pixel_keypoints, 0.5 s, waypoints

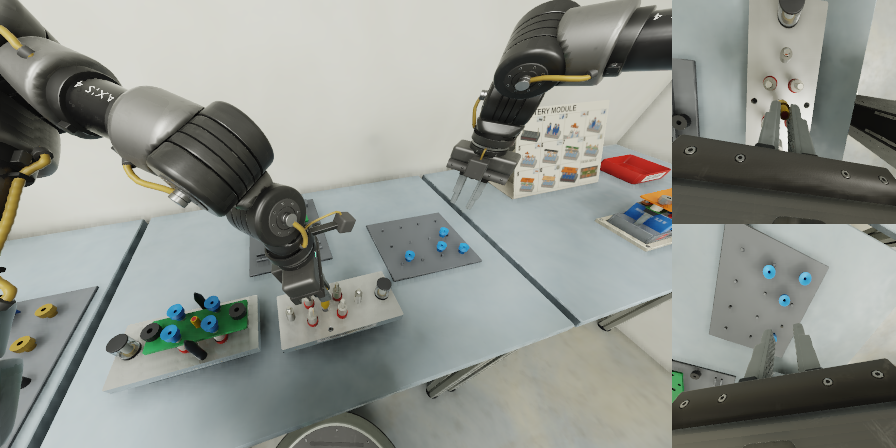R 290 -55 512, 0 73 68, 77 44 -47, 24. L -23 123 413, 30 67 68, 14 67 -72, 10. Base. Head 1 43. Camera 1353, 0 -73 -68

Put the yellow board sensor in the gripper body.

R649388502 L462554543488613544487599525 E499500
